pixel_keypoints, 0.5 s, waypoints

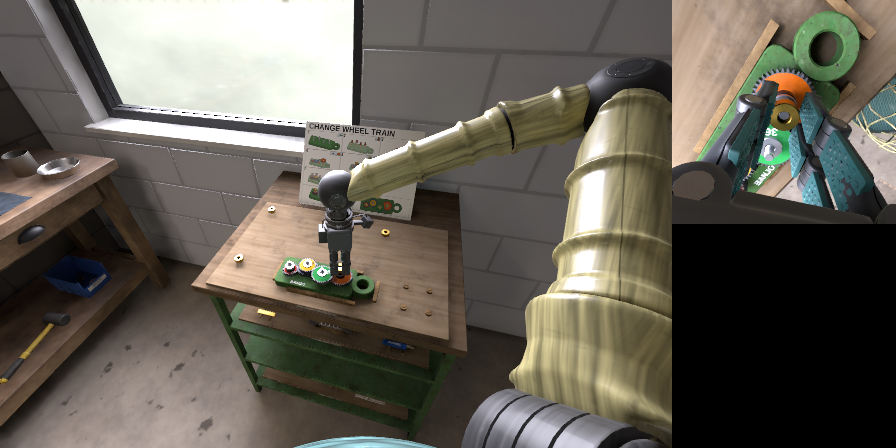R 10 107 779, 2 77 64, 5 64 -77, 23. Base. Head -29 40. Camera 677, -2 -76 -65

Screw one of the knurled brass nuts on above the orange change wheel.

R500511494502557484501566506 B500500501 E500500
